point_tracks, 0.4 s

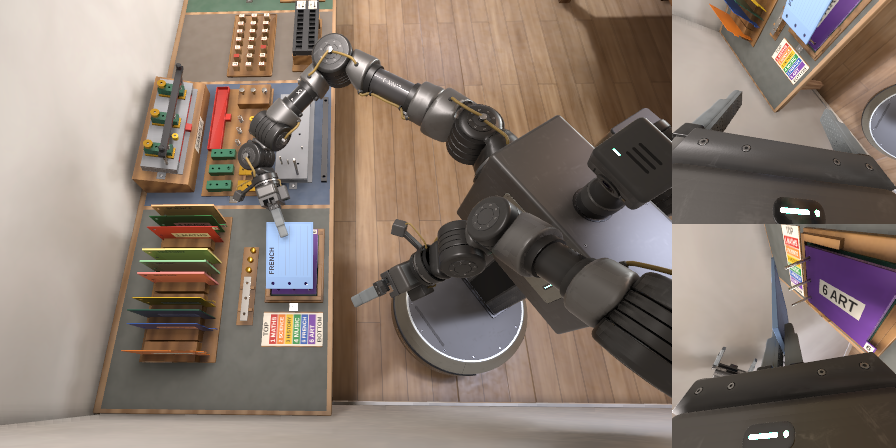R -134 21 1007, 34 94 -5, 3 5 100, 4. L 84 135 784, -58 45 68, 70 -16 70, 110. Base. Camera 1063, -3 -38 -92
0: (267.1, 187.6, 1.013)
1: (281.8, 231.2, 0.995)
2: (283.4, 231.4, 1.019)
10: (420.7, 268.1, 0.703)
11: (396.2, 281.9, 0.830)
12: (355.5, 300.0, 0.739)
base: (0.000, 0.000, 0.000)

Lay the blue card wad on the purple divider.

0: (268.0, 188.5, 1.018)
1: (282.9, 231.8, 1.002)
2: (284.2, 232.0, 1.022)
10: (421.1, 268.0, 0.703)
11: (396.5, 281.8, 0.830)
12: (355.8, 299.9, 0.739)
